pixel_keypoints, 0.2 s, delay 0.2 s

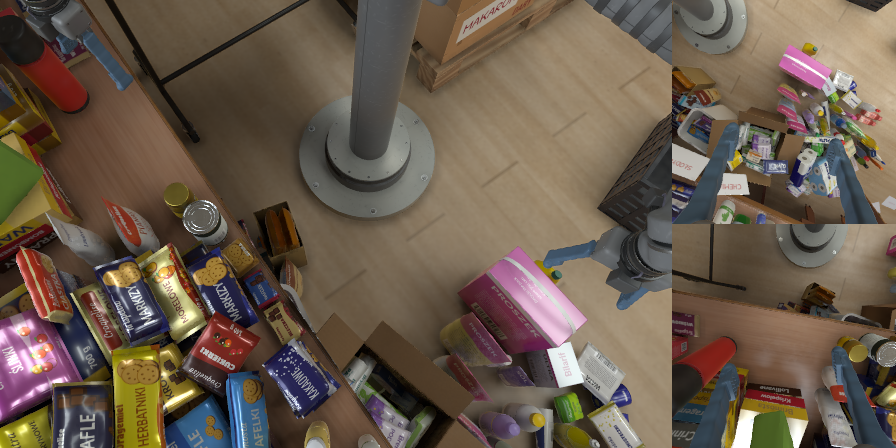R -446 -300 916, -1 30 95, 82 54 -17, 124. L 421 91 823, 1 30 95, 85 51 -17, 117. Camera 1824, 1 -30 -95

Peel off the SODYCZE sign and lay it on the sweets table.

R208178453 L735542545732590535699556533
